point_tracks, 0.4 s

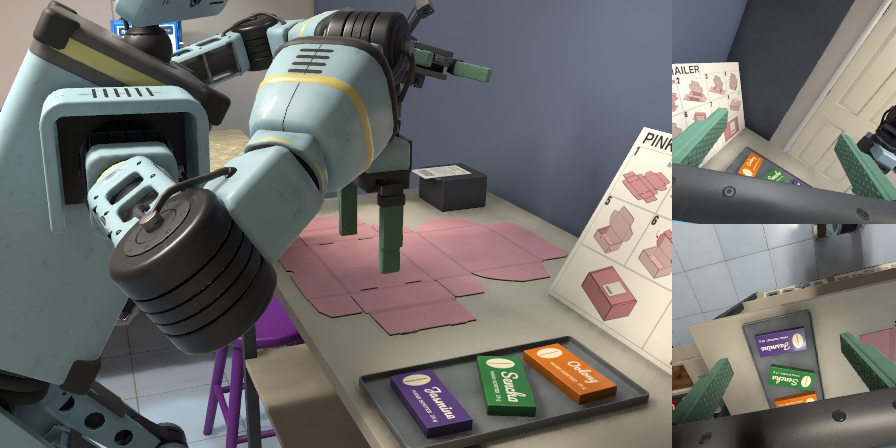R 34 19 779, 1 94 33, -33 -31 89, 110. L 177 -234 1055, 52 33 -79, -82 -7 -57, 110. Base. Camera 494, -1 -94 -33
0: (366.8, 132.7, 0.740)
1: (390.2, 261.7, 0.721)
2: (345.7, 222.4, 0.837)
10: (405.5, 54.3, 1.149)
11: (421.5, 56.8, 1.018)
12: (484.5, 74.1, 1.092)
base: (0.000, 0.000, 0.000)

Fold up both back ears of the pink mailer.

10: (419.2, 72.3, 1.223)
11: (480.1, 54.6, 1.115)
12: (491.7, 104.4, 1.222)
